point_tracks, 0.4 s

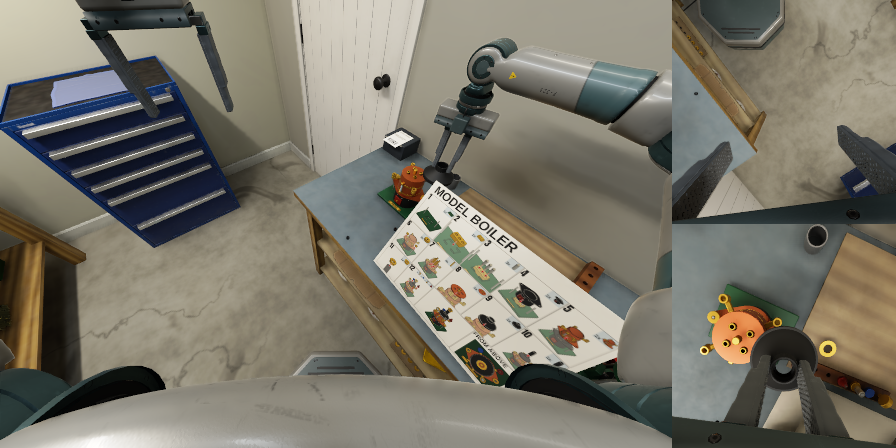R 318 -176 666, 0 60 80, 78 50 -38, 33. L -278 -226 428, 0 59 80, -99 13 -10, 128. Base. Camera 653, 0 -59 -81
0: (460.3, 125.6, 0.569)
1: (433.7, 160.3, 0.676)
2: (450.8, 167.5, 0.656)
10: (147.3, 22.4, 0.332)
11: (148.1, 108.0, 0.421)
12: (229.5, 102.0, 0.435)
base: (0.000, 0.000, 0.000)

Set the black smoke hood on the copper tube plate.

0: (433.4, 120.1, 0.610)
1: (412.9, 153.9, 0.716)
2: (427.2, 159.7, 0.698)
10: (146.7, 22.3, 0.332)
11: (147.6, 107.9, 0.421)
12: (229.0, 101.9, 0.435)
